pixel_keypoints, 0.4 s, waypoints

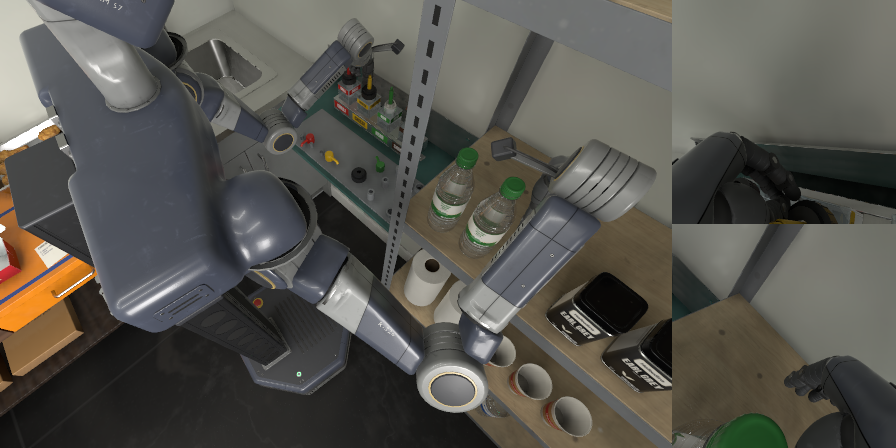R 345 -34 580, 7 49 87, 58 -73 36, 96, tips 15 -12 123, 21 106 124, 4 106 125, -13 107 122, -28 104 102. L 96 -431 1032, 10 52 85, -12 85 -51, 0, tips 11 -55 120, 24 -60 126, 6 -64 126, -10 -40 66, -21 -40 59. Base. Camera 1744, -7 -48 -87

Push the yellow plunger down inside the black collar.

R736403500685506501710436500 L533243499530303500533293502t504512504i500508499m500510499r500500500l501500499
